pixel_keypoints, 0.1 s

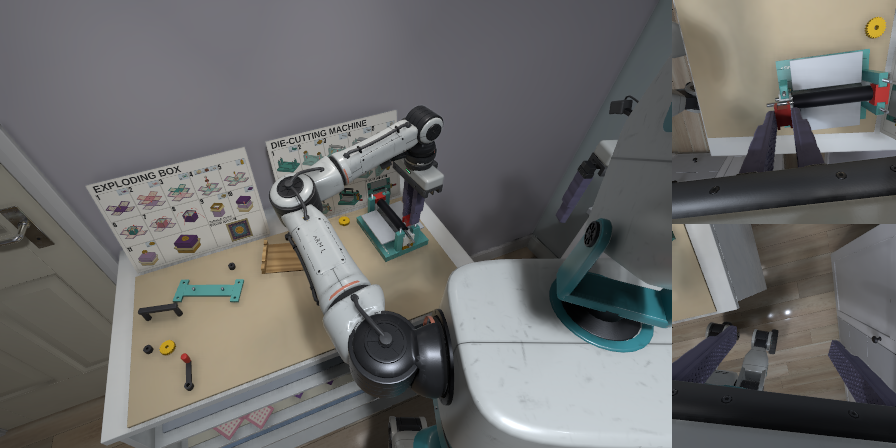R 539 -21 705, 5 69 72, 100 -3 -5, 128. L 192 -22 875, 6 69 72, -44 -63 64, 21. Base. Camera 784, -6 -69 -73

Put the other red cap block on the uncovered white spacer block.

R791414500 L577441521570490512574497527 B500500500
